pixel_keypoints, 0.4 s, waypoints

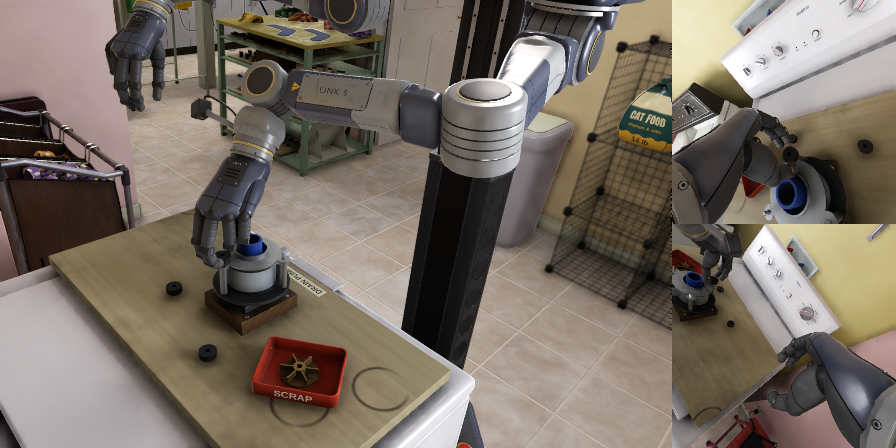R -333 -222 936, -7 87 49, -30 45 -84, 46, tips 15 17 124, 23 77 125, 6 77 125, -10 40 66, -22 39 59. L -163 38 759, -8 87 49, 38 -43 82, 28, tips 15 -25 125, 24 -68 125, 7 -68 125, -10 -40 66, -21 -39 60. Base. Camera 567, 7 -87 -49

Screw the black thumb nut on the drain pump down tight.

R304204500323304503299319498t500500500i500500500m500501500r500500500l500500500 L383427503385527505389555501t500500500m500500500r500500499l500500500 B500500500
